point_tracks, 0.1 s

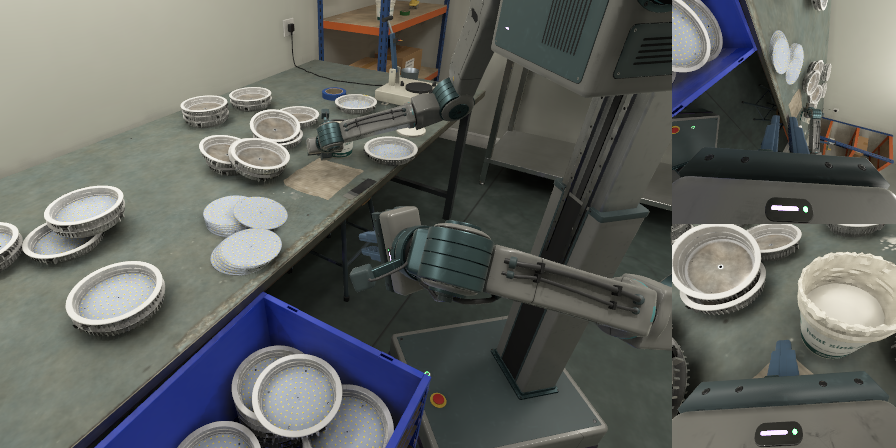R -54 -244 1399, -18 5 98, 97 -15 19, 0. L 52 31 649, -38 -4 92, -20 -97 -12, 12. Camera 1412, -1 -81 -59
0: (324.7, 142.3, 1.282)
1: (316.3, 151.3, 1.398)
2: (322.0, 150.6, 1.401)
10: (410.3, 250.3, 0.538)
11: (366.3, 232.7, 0.647)
12: (370.2, 252.6, 0.651)

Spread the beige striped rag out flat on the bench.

0: (331.8, 135.6, 1.241)
1: (319.7, 147.6, 1.353)
2: (325.6, 146.6, 1.359)
10: (411.4, 250.8, 0.537)
11: (367.1, 233.0, 0.646)
12: (371.0, 252.9, 0.650)
